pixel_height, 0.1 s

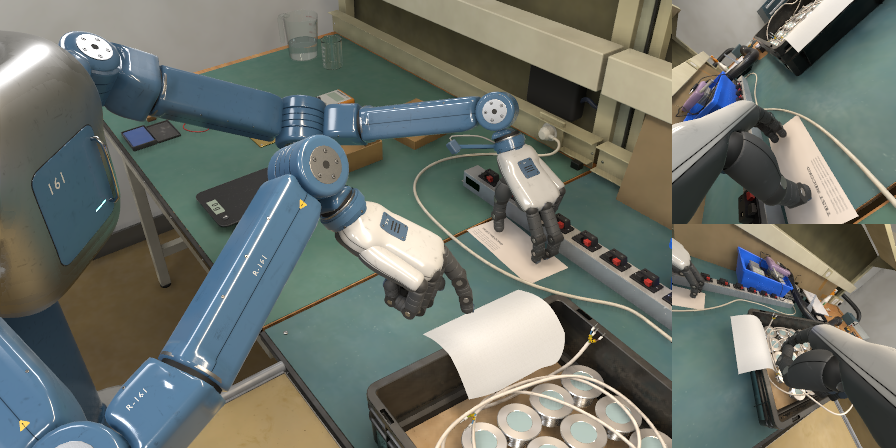R 62 695 701, 0 100 0, 98 0 -22, 0, tips 46 111 134, 41 156 172, 7 57 91, -14 54 84, -31 53 78. L 342 893 1096, 5 100 1, -44 1 90, 102, tips 30 -4 177, 30 -127 178, 6 -128 178, -14 -54 84, -30 -54 77. Camera 921, -4 60 80, 100 6 0

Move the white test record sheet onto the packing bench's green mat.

R405307226500500500500t501500501i500500500m500500500r500500500l500500500 L519239024500500500500t500500500i500500500m500500500r500500500l501500500
